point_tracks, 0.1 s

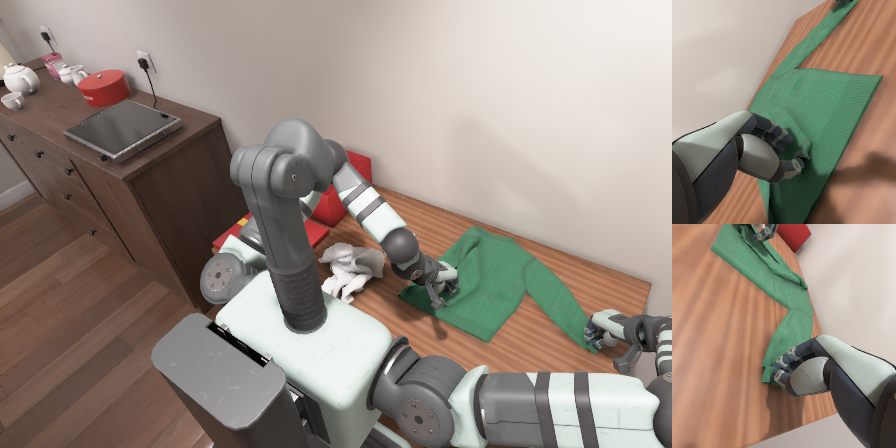R 540 248 901, 10 71 70, -27 -66 70, 0, tips 14 40 101, 19 48 106, 4 46 105, -10 40 103. L 250 166 1014, 12 73 68, -81 46 -36, 23, tips 12 -22 104, 18 -57 105, 3 -57 105, -10 -57 102. Base. Camera 863, -11 -73 -67
0: (615.6, 309.8, 0.817)
1: (598.3, 346.6, 0.894)
2: (591.7, 338.3, 0.908)
3: (0.014, 0.040, 0.101)
4: (0.019, 0.048, 0.106)
5: (0.004, 0.046, 0.105)
6: (-0.010, 0.040, 0.103)
10: (444.9, 259.8, 0.933)
11: (435.4, 299.0, 1.006)
12: (448.6, 289.5, 1.022)
13: (0.012, -0.022, 0.104)
14: (0.018, -0.057, 0.105)
15: (0.003, -0.057, 0.105)
16: (-0.010, -0.057, 0.102)
base: (0.000, 0.000, 0.000)

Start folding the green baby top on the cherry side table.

0: (615.2, 310.7, 0.818)
1: (598.0, 347.5, 0.895)
2: (591.3, 339.3, 0.909)
3: (0.016, 0.060, 0.090)
4: (0.016, 0.029, 0.097)
5: (0.004, 0.038, 0.101)
10: (445.3, 257.7, 0.929)
11: (435.5, 297.1, 1.002)
12: (448.9, 287.7, 1.017)
